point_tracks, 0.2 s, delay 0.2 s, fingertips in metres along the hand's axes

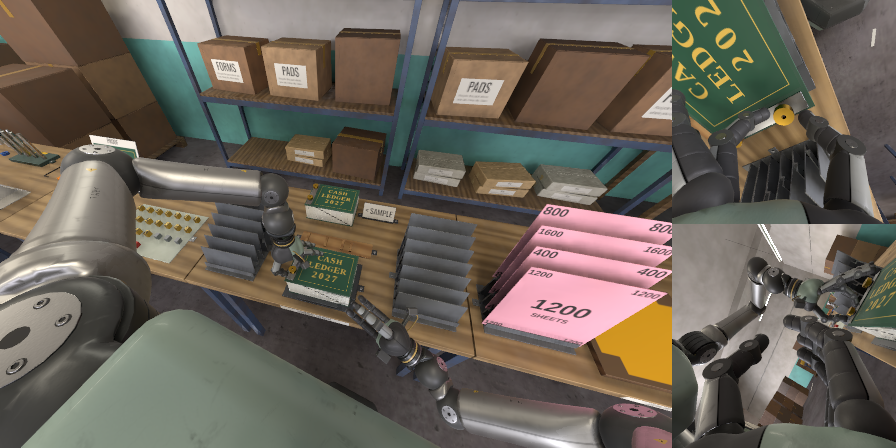R 57 211 559, -76 -65 3, -12 18 98, 32, tips 0 -27 146, 23 9 146, 0 23 147, -23 23 147. L -142 143 724, 0 67 75, -76 48 -44, 33, tips 0 26 145, 23 -102 129, 0 -24 147, -23 -103 129. Base. Camera 750, 0 -66 -75
0: (394.8, 339.2, 0.556)
1: (360.2, 309.6, 0.534)
2: (355.6, 305.6, 0.585)
3 thumb: (0.000, -0.027, 0.146)
4 index: (0.023, 0.009, 0.146)
5 middle: (0.000, 0.023, 0.147)
6 ring: (-0.023, 0.023, 0.147)
10: (285.1, 245.2, 0.635)
11: (284.2, 271.9, 0.713)
12: (297.9, 262.6, 0.736)
13 thumb: (0.000, 0.026, 0.145)
14 index: (0.023, -0.102, 0.129)
15 middle: (0.000, -0.024, 0.147)
16 ring: (-0.023, -0.103, 0.129)
base: (0.000, 0.000, 0.000)

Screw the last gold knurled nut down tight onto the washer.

0: (394.8, 339.2, 0.557)
1: (360.2, 309.5, 0.534)
2: (355.7, 305.6, 0.585)
4 index: (0.023, 0.008, 0.146)
5 middle: (0.000, 0.023, 0.146)
10: (285.0, 245.8, 0.635)
11: (285.3, 271.1, 0.716)
12: (296.7, 264.0, 0.733)
13 thumb: (0.000, 0.022, 0.145)
15 middle: (0.000, -0.018, 0.147)
